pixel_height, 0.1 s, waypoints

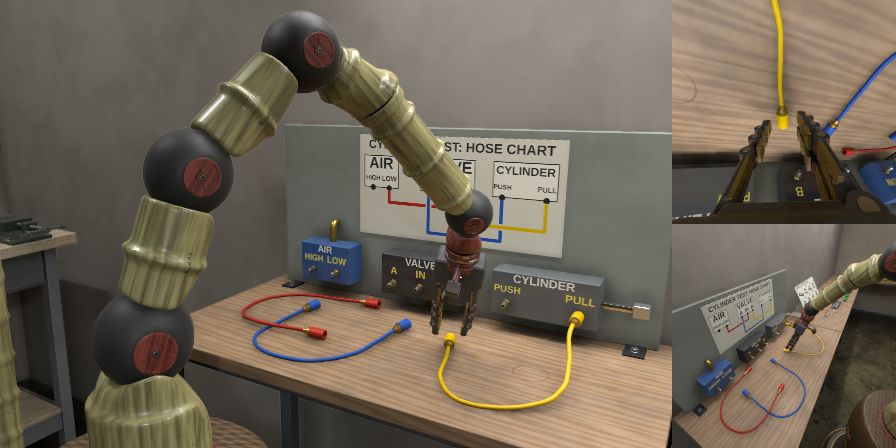R 230 450 1141, 0 90 43, -95 -13 27, 42. Base. Camera 513, 0 21 98, 100 1 0

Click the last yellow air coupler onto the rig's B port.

R450330041499501500500 B500501500
